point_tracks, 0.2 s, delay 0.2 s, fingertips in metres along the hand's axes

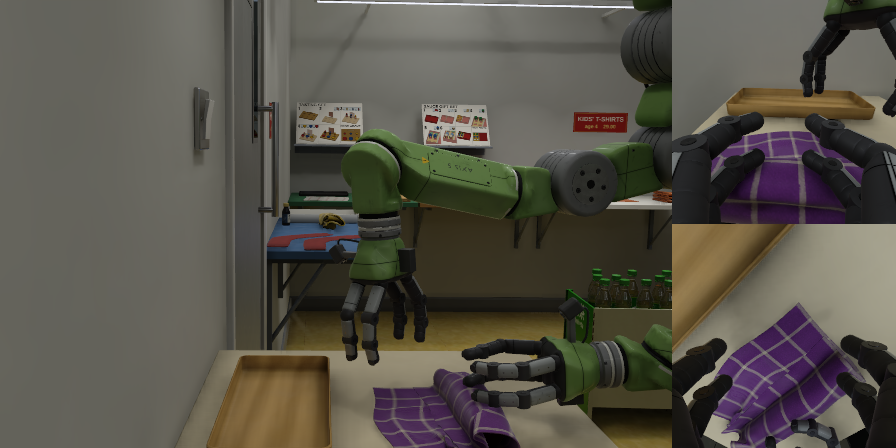R 71 166 986, 7 99 10, 63 -12 77, 97, tips 18 -57 147, 18 57 147, -18 57 147, -18 -57 147. L 183 193 897, -100 7 -2, -3 -13 99, 34, tips 18 25 146, 18 -25 146, -18 -25 147, -18 25 147. Base. Camera 372, 1 -99 -12
0: (380.3, 256.8, 0.973)
1: (360.6, 351.7, 0.941)
2: (408.4, 330.6, 1.031)
3 thumb: (0.018, -0.057, 0.147)
4 index: (0.018, 0.057, 0.147)
5 middle: (-0.018, 0.057, 0.147)
6 ring: (-0.018, -0.057, 0.147)
10: (569.4, 366.1, 0.900)
11: (472.2, 366.2, 0.924)
12: (482.1, 380.5, 0.870)
13 thumb: (0.018, 0.025, 0.146)
14 index: (0.018, -0.025, 0.146)
15 middle: (-0.018, -0.025, 0.147)
16 ring: (-0.018, 0.025, 0.147)
base: (0.000, 0.000, 0.000)

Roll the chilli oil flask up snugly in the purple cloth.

0: (378.2, 268.9, 0.940)
1: (378.2, 369.7, 0.900)
2: (404.9, 340.5, 1.007)
10: (569.5, 368.0, 0.899)
11: (472.3, 368.5, 0.923)
12: (482.4, 383.0, 0.869)
14 index: (0.018, -0.026, 0.146)
15 middle: (-0.018, -0.025, 0.146)
16 ring: (-0.018, 0.026, 0.147)
